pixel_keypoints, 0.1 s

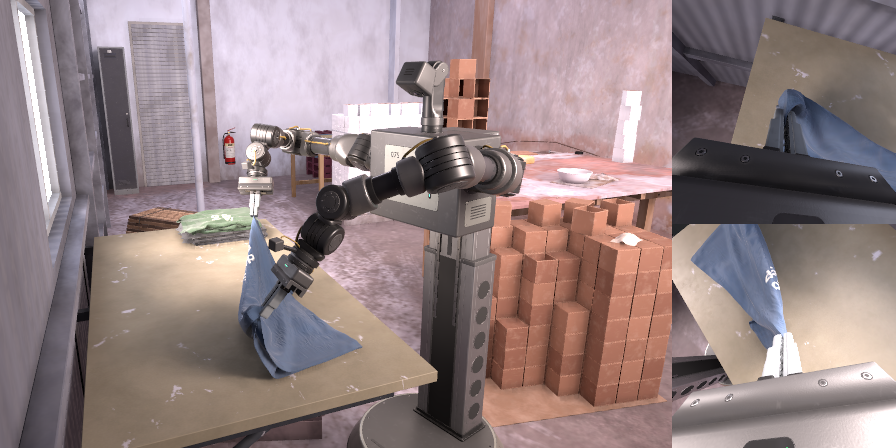R -267 -36 1710, -2 94 -33, -100 -1 4, 2. L -153 187 1131, -60 80 -4, -39 -25 89, 4. Base. Camera 1467, 0 -96 -27

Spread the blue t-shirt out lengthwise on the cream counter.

R420432500420482500417482500 L454577500419641496421645501 B500500500
